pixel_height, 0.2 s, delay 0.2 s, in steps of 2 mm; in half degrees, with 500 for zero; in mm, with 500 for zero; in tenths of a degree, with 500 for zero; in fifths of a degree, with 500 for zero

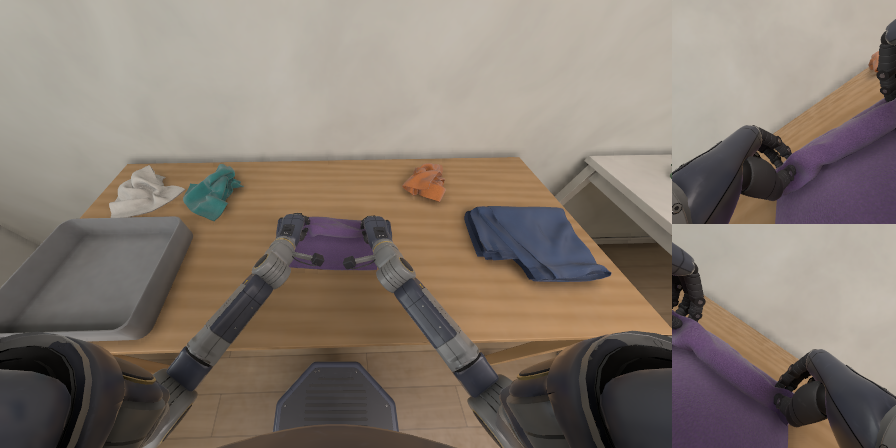R 94 589 434, -11 84 53, -5 -54 84, 3, tips 17 41 122, 21 59 127, 5 57 126, -12 49 122, -27 50 110. L -106 589 443, 11 84 53, -5 54 -84, 2, tips 22 -45 121, 27 -64 127, 5 -60 126, -13 -53 122, -27 -55 109. Base. Head 0 52. Camera 1427, 0 79 62, 100 0 0

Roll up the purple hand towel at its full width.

R364232419500500500497t503531483i498473488m500486493r499500499l500500500 L303230419500500500498t498474485i493525490m500513494r500500500l500500500 E501500
